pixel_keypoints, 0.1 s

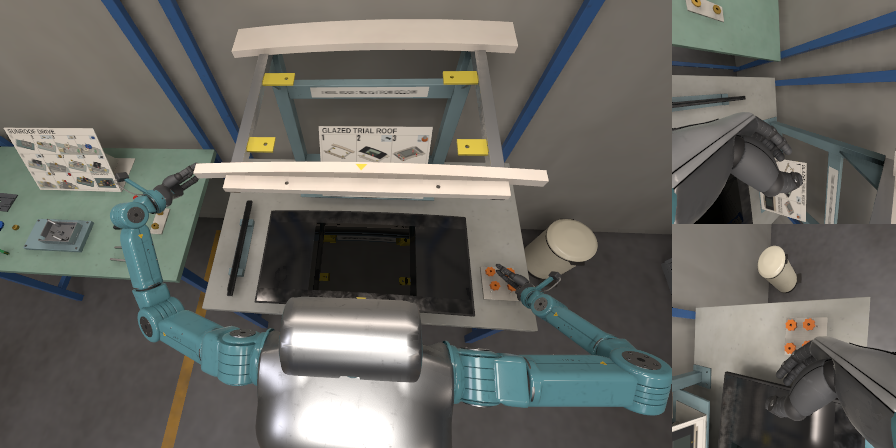R 553 151 1122, -51 -57 64, 54 37 76, 29, tips 15 25 125, 21 69 125, 4 69 126. L -405 -162 972, 73 -67 14, 18 -1 -98, 29, tips 15 -25 125, 21 -69 125, 4 -69 125. Base. Camera 1336, -8 -43 -90

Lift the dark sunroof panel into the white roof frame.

R691597514658558509659566516t500500500i500500500m500500500 L336468543366427547370434553t500500500i500500500m500500500 B500500500
